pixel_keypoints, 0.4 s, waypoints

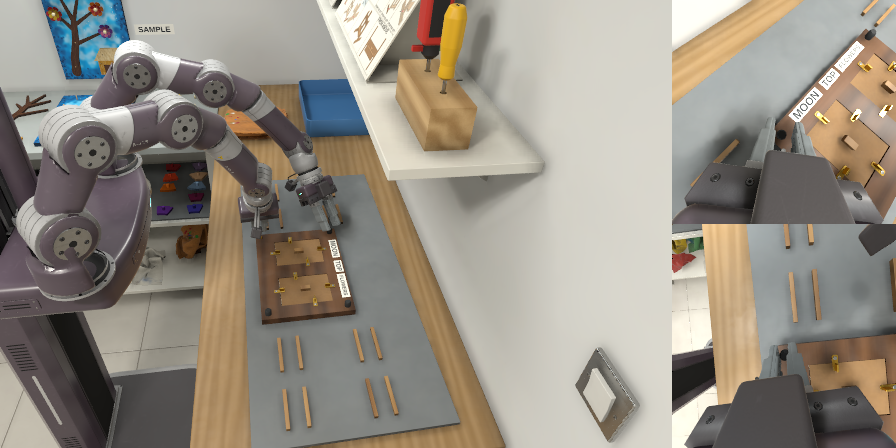R -203 5 1333, -11 46 88, 97 -13 20, 13. L -16 0 1361, 38 91 17, -73 41 -55, 26. Base. Camera 1709, 3 -78 -62

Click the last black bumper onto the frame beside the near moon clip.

R422467500419502501427501499 L476443507487508507499498506 B500500500
